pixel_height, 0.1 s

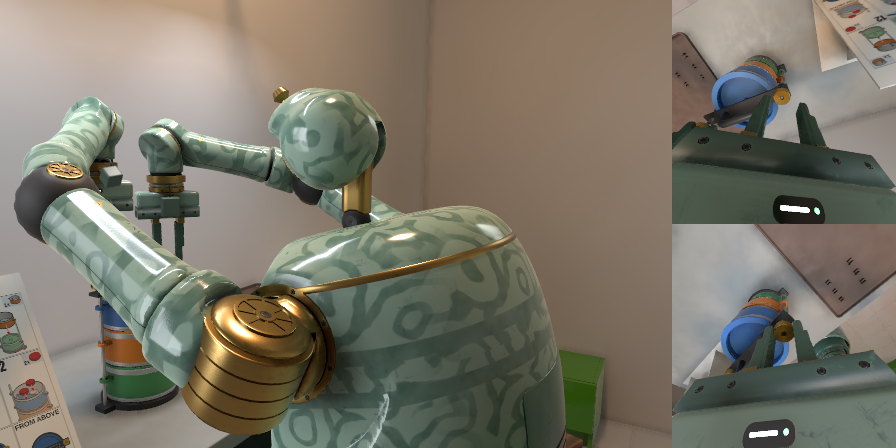R -313 215 1064, 0 100 0, 90 0 43, 26. L -390 187 926, -1 100 -1, -90 -1 -43, 37. Base. Camera 462, 0 14 99, 100 -1 0

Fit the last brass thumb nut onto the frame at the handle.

R168257241501500500474 B500500500
